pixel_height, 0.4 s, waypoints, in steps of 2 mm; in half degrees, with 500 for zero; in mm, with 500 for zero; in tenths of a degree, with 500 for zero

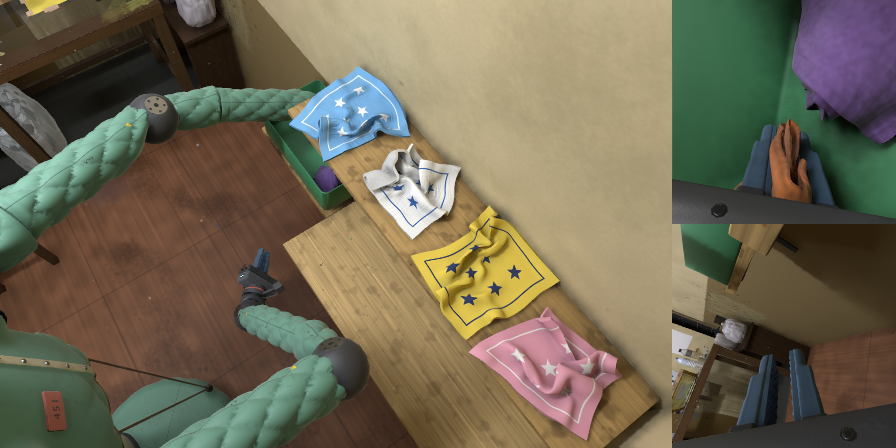R -246 1371 561, 10 20 98, 64 74 -21, 12. L 29 1257 789, 36 61 -70, -29 79 54, 15. Base. Camera 2079, -2 90 43, 100 2 0

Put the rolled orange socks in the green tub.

R263253354 L351169405500500500496 B500500500
